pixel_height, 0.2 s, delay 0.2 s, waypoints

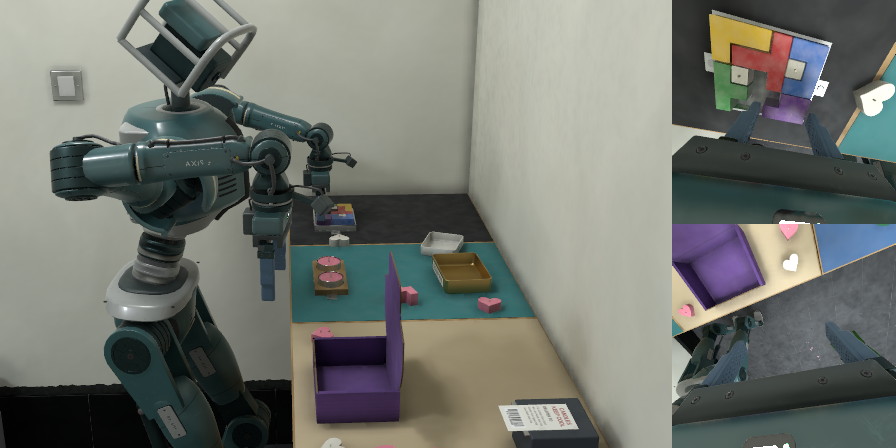R -98 628 1408, 0 100 0, -9 0 -100, 110. L -39 884 2411, 1 100 0, 5 0 -100, 64. Base. Camera 929, 0 36 93, 100 0 0

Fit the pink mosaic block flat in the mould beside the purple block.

R273276301 L326192113500514500500 B500500500
